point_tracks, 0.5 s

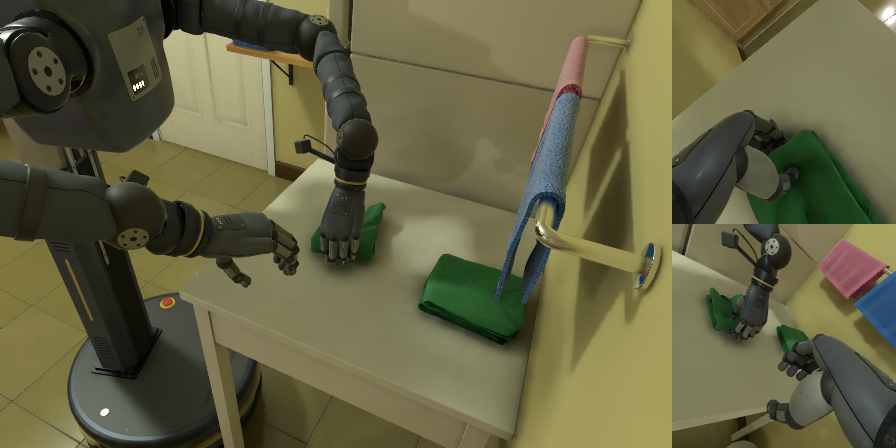R -108 65 678, 19 68 70, 83 -49 25, 41, tips 15 19 124, 21 75 125, 4 75 125, -12 76 121, -27 77 109. L 2 40 929, 7 57 82, 33 -79 52, 28, tips 16 -29 122, 21 -70 125, 4 -74 124, -13 -72 122, -28 -74 109. Base. Camera 1422, 4 -79 -61
0: (232.7, 209.7, 0.593)
1: (242.5, 278.5, 0.670)
2: (279.0, 256.9, 0.685)
3: (0.015, 0.019, 0.124)
4: (0.021, 0.075, 0.125)
5: (0.004, 0.075, 0.125)
6: (-0.012, 0.076, 0.121)
7: (-0.027, 0.077, 0.109)
10: (331.7, 207.4, 0.831)
11: (339.9, 233.6, 0.942)
12: (332.0, 253.0, 0.917)
13: (0.016, -0.029, 0.122)
14: (0.021, -0.070, 0.125)
15: (0.004, -0.074, 0.124)
16: (-0.013, -0.072, 0.122)
17: (-0.028, -0.074, 0.109)
base: (0.000, 0.000, 0.000)

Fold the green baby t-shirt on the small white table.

0: (232.7, 209.6, 0.593)
1: (242.4, 278.5, 0.670)
2: (279.1, 256.9, 0.685)
4: (0.021, 0.074, 0.125)
6: (-0.012, 0.076, 0.122)
10: (331.6, 208.5, 0.833)
11: (339.4, 235.8, 0.942)
12: (332.8, 252.0, 0.921)
13: (0.015, -0.031, 0.124)
14: (0.021, -0.065, 0.125)
15: (0.004, -0.068, 0.124)
16: (-0.013, -0.063, 0.121)
17: (-0.027, -0.066, 0.109)
